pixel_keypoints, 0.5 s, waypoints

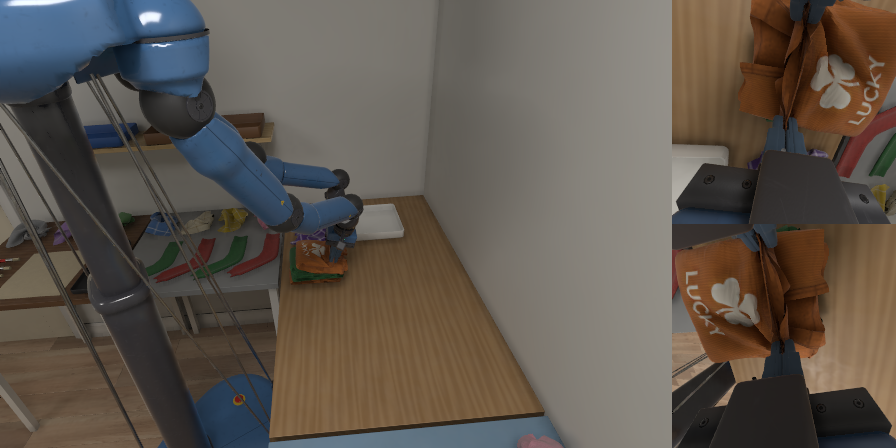R -8 113 1330, -24 76 61, 97 14 21, 4. L -22 47 1437, -14 89 43, -98 -8 -15, 5. Camera 895, -5 -85 -53

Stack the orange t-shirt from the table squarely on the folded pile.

R506509500491547499502550501 L498474501488517500500518502
